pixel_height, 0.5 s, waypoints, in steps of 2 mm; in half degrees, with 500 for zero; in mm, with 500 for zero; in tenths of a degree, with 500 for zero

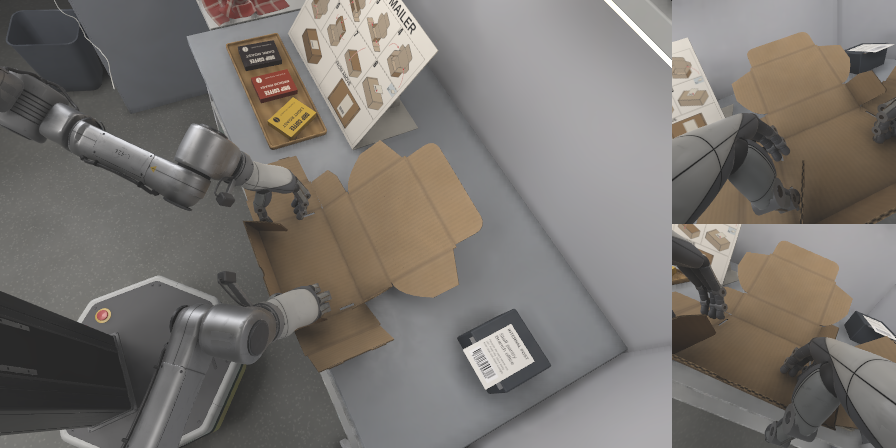R -11 800 192, -12 97 21, 94 5 35, 76, tips 11 6 134, 25 96 135, 7 100 134, -10 96 130. L -34 779 371, 13 95 -28, -92 1 -39, 49, tips 13 -18 134, 25 -83 135, 6 -83 135, -11 -84 131. Base. Camera 1622, 9 90 42, 100 -10 0

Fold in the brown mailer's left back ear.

R288304404499500506498t500501499i500500500m497498503r498501502 L287173427504500520499t500499499i500500500m500500500r500500500 B500500500
